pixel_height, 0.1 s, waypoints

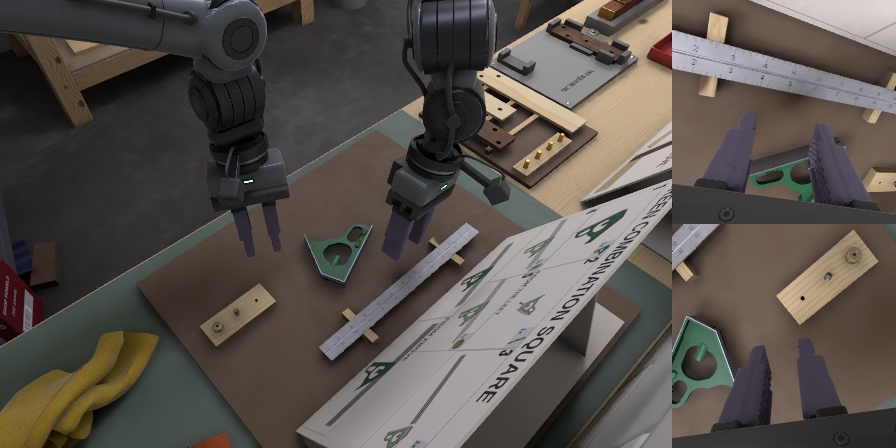R -107 538 401, 9 95 -29, -97 3 -23, 25. L 89 561 420, -21 95 -22, -62 -31 -72, 45. Base. Camera 622, -1 78 63, 100 1 0

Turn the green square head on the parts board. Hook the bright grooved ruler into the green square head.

R262233088489492499500 L413238064488543493500 B500499500
